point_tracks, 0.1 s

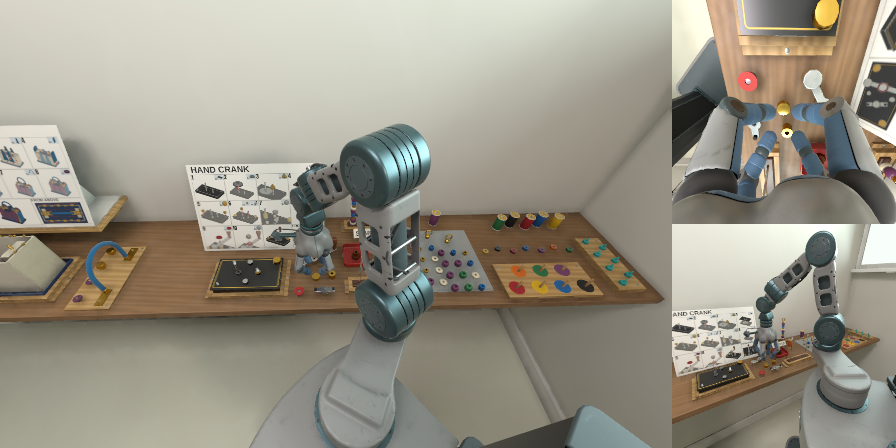R -63 123 818, 0 71 71, 68 -51 52, 37, tips 0 -28 157, 28 0 157, 0 28 157, -28 0 157. Base. Head -43 45. Camera 742, 0 -71 -71
0: (311.9, 237.2, 0.733)
1: (307.2, 269.4, 0.803)
2: (320.9, 258.2, 0.833)
3: (0.000, -0.028, 0.157)
4: (0.028, 0.000, 0.157)
5: (0.000, 0.028, 0.157)
6: (-0.028, 0.000, 0.157)
base: (0.000, 0.000, 0.000)
head: (-0.753, 0.785)

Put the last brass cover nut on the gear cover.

0: (312.0, 238.7, 0.737)
1: (307.4, 270.6, 0.807)
2: (321.0, 259.4, 0.837)
4: (0.028, 0.000, 0.158)
